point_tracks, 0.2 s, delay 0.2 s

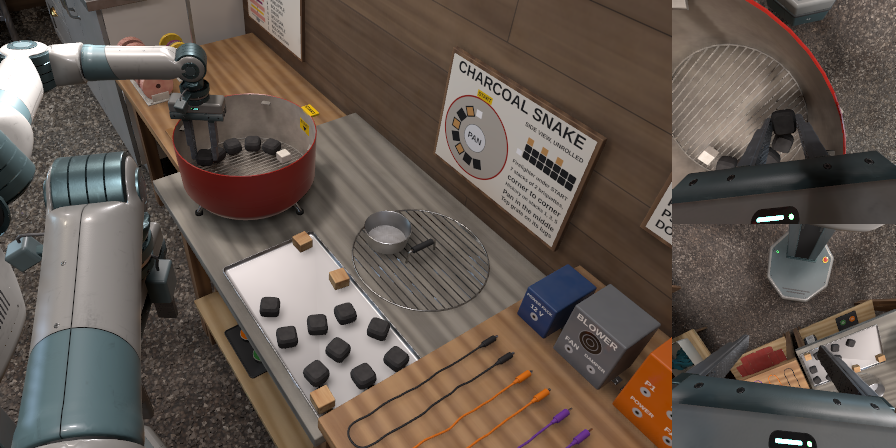R -219 159 675, -3 72 70, -1 -70 72, 128. L -342 -183 1456, -4 72 69, -100 -5 0, 43. Base. Camera 1034, 3 -72 -70
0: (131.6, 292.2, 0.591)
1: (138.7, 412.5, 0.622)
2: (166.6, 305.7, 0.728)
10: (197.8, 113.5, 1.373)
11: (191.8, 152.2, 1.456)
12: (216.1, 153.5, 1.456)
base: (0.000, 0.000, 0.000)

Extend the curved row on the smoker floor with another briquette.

0: (132.0, 292.5, 0.592)
1: (138.9, 412.8, 0.622)
2: (166.8, 306.1, 0.728)
10: (198.6, 124.5, 1.402)
11: (194.5, 161.8, 1.486)
12: (214.9, 162.8, 1.486)
